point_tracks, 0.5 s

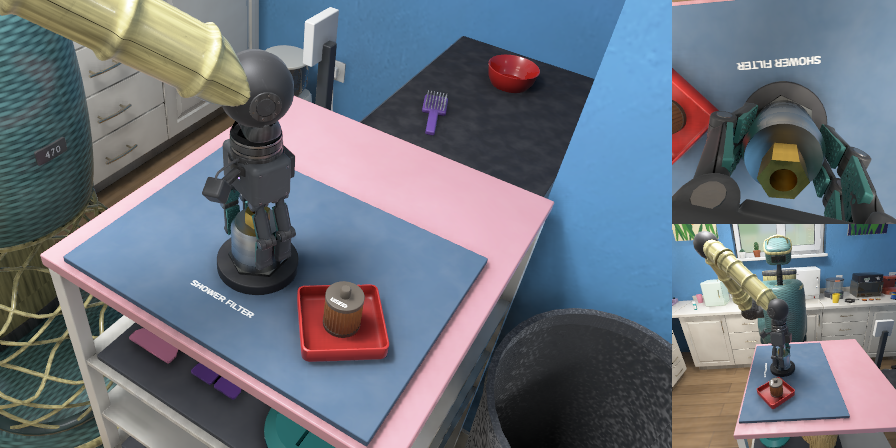R -109 17 878, -8 74 67, -60 -57 56, 70. Camera 1531, 8 -75 -66
0: (255.5, 165.7, 0.798)
1: (273.7, 254.8, 0.853)
2: (239.4, 217.0, 0.903)

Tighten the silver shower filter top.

0: (256.2, 154.3, 0.787)
1: (282.3, 254.7, 0.830)
2: (232.0, 199.9, 0.903)
